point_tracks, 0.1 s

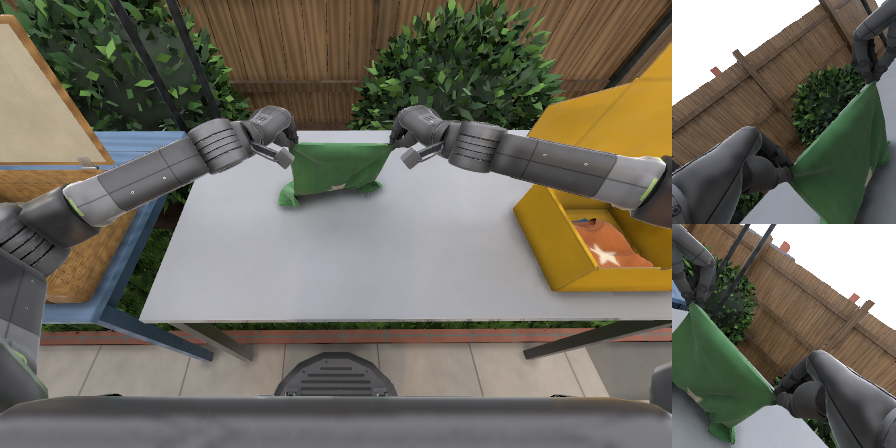R 142 -190 623, -18 14 97, -33 -94 7, 0, tips 13 45 124, 21 53 126, 3 52 126, -13 47 122, -28 49 109. L -106 -189 623, 17 14 97, -33 94 -8, 0, tips 15 -43 125, 23 -54 127, 2 -50 126, -12 -47 122, -28 -49 109. Base. Head 0 54. Camera 632, 0 -57 -82
0: (421.1, 113.9, 0.506)
1: (397.3, 145.5, 0.622)
2: (394.3, 137.6, 0.624)
3: (0.013, 0.045, 0.124)
4: (0.021, 0.053, 0.126)
5: (0.003, 0.052, 0.126)
6: (-0.013, 0.047, 0.122)
7: (-0.028, 0.049, 0.109)
10: (268.3, 114.2, 0.506)
11: (288.1, 145.9, 0.623)
12: (291.1, 138.1, 0.624)
13: (0.015, -0.043, 0.125)
14: (0.023, -0.054, 0.127)
15: (0.002, -0.050, 0.126)
16: (-0.012, -0.047, 0.122)
17: (-0.028, -0.049, 0.109)
base: (0.000, 0.000, 0.000)
head: (0.001, 0.949)

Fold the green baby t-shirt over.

0: (424.7, 120.9, 0.508)
1: (400.3, 151.2, 0.624)
2: (397.3, 143.3, 0.626)
3: (0.019, 0.077, 0.108)
4: (0.019, 0.033, 0.117)
5: (0.005, 0.041, 0.120)
10: (272.5, 121.3, 0.508)
11: (291.6, 151.7, 0.624)
12: (294.6, 143.8, 0.626)
13: (0.019, -0.080, 0.107)
14: (0.019, -0.030, 0.116)
15: (0.005, -0.039, 0.120)
head: (0.002, 0.948)
